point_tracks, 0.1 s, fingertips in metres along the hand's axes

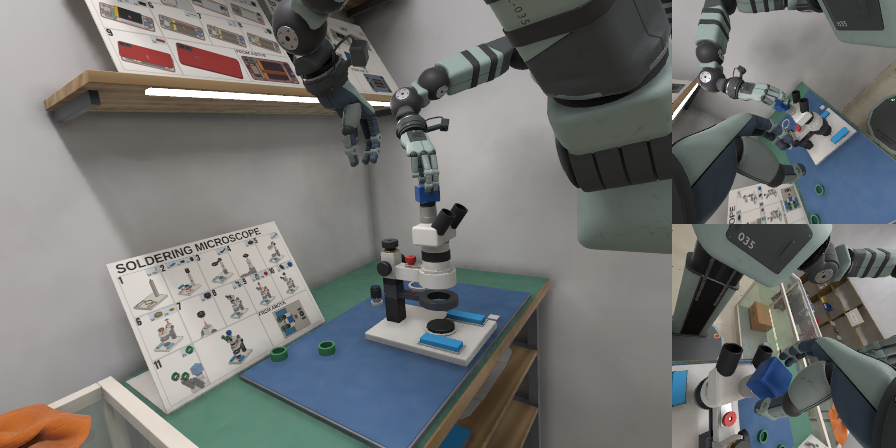R 186 -77 769, 10 98 18, 0 18 -98, 61, tips 12 3 104, 20 76 106, 6 76 105, -8 34 55. L 42 -104 585, 11 98 18, -58 21 -79, 30, tips 12 -18 105, 20 -60 105, 5 -61 105, -9 -34 55. Base. Camera 420, -11 -98 -18
0: (422.9, 124.7, 0.748)
1: (421.7, 183.7, 0.808)
2: (431.2, 186.8, 0.729)
3 thumb: (0.012, 0.003, 0.104)
4 index: (0.020, 0.076, 0.106)
5 middle: (0.006, 0.076, 0.105)
6 ring: (-0.008, 0.034, 0.055)
10: (354.0, 74.7, 0.563)
11: (353.4, 157.0, 0.565)
12: (370.3, 154.8, 0.604)
13 thumb: (0.012, -0.018, 0.105)
14 index: (0.020, -0.060, 0.105)
15 middle: (0.005, -0.061, 0.105)
16 ring: (-0.009, -0.034, 0.055)
base: (0.000, 0.000, 0.000)

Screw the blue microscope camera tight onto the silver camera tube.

0: (422.5, 124.9, 0.747)
1: (421.6, 183.8, 0.808)
2: (430.7, 186.9, 0.730)
3 thumb: (0.012, 0.004, 0.104)
4 index: (0.020, 0.075, 0.106)
5 middle: (0.006, 0.074, 0.105)
10: (353.4, 75.1, 0.563)
11: (352.8, 157.4, 0.565)
12: (369.8, 155.1, 0.604)
